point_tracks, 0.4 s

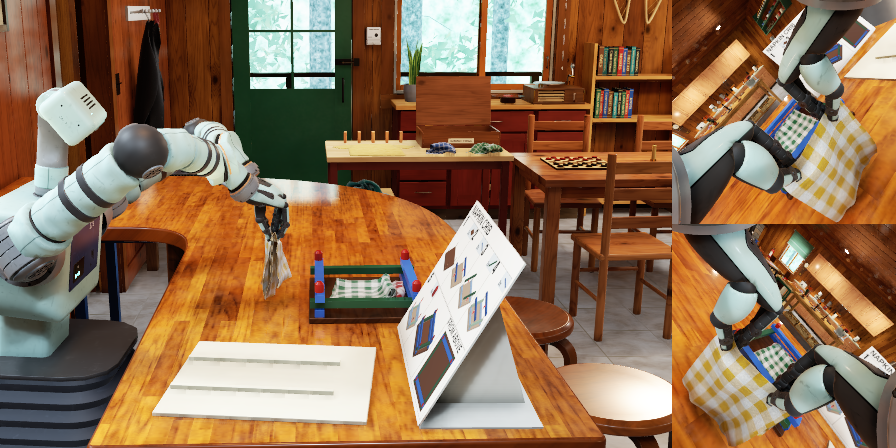R -129 24 1805, 8 94 34, 96 -17 24, 0, tips 13 28 105, 18 40 105, 4 40 106. L -138 7 1885, 9 98 16, -98 6 19, 0, tips 14 -28 104, 18 -40 105, 4 -40 106. Base. Camera 1626, 0 -97 -24
0: (267.7, 180.0, 1.764)
1: (269.4, 235.0, 1.803)
2: (278.6, 233.4, 1.808)
3: (0.013, 0.028, 0.105)
4: (0.018, 0.040, 0.105)
5: (0.004, 0.040, 0.106)
10: (266.7, 171.9, 1.866)
11: (267.9, 226.3, 1.887)
12: (276.7, 225.8, 1.883)
13: (0.014, -0.028, 0.104)
14: (0.018, -0.040, 0.105)
15: (0.004, -0.040, 0.106)
base: (0.000, 0.000, 0.000)

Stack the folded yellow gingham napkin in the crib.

0: (281.2, 182.0, 1.765)
1: (285.3, 237.0, 1.803)
2: (294.5, 235.0, 1.807)
3: (0.016, 0.057, 0.091)
4: (0.015, 0.022, 0.095)
5: (0.004, 0.029, 0.099)
10: (281.0, 173.5, 1.866)
11: (284.0, 227.7, 1.887)
12: (292.7, 227.0, 1.883)
13: (0.016, -0.056, 0.092)
14: (0.015, -0.020, 0.094)
15: (0.004, -0.030, 0.099)
